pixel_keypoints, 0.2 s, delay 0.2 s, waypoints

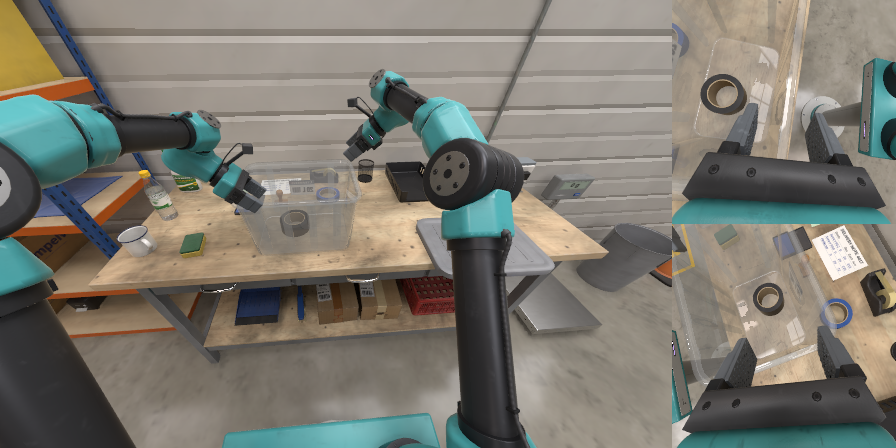R 49 -245 737, -70 46 55, 14 -66 74, 76. L -220 -71 626, 70 49 52, 10 65 -75, 60. Camera 1510, 0 -76 -65

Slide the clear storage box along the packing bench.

R543349501513397500515379500 L381432516420481516424456514
